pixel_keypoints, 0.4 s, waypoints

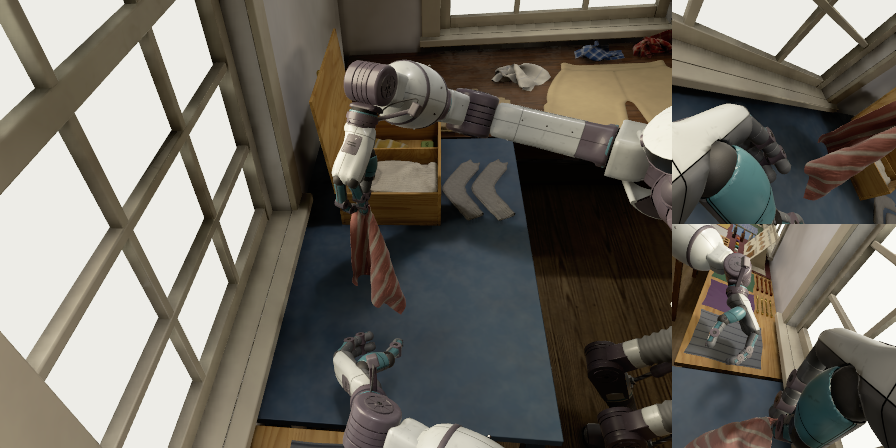R 51 -39 1152, 13 73 67, -54 61 -57, 0, tips 19 46 154, 31 60 154, 6 61 155. L 92 243 1109, 58 -30 76, 79 -2 -62, 48, tips 21 -24 153, 30 -92 155, 6 -92 155. Base. Camera 1156, -11 -73 -67

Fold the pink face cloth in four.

R517396492524460494521469492t503515496i498492497m500495497 L507719509555675504525671508t500500500i500500500m500500500
